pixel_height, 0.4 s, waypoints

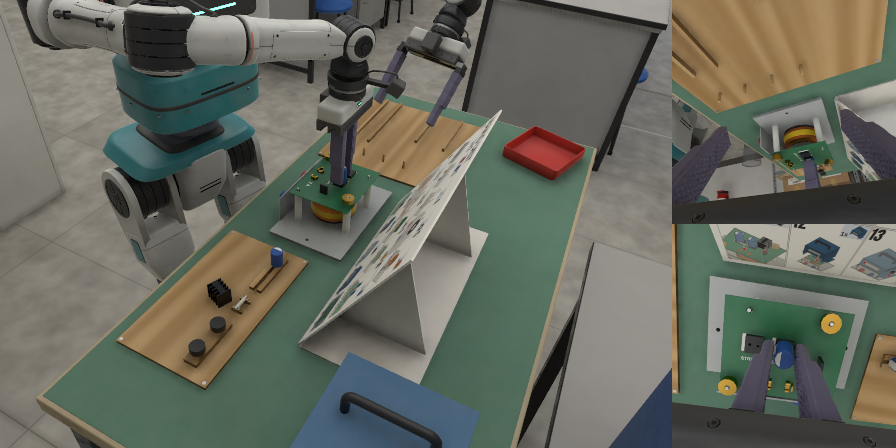R 40 586 834, 0 100 0, -46 0 -89, 24. L 181 558 1048, -42 77 -48, 75 0 -66, 128. Base. Camera 686, 3 65 76, 100 -5 0

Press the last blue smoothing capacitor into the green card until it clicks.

R339167113500500500513 L404107128 B500500500
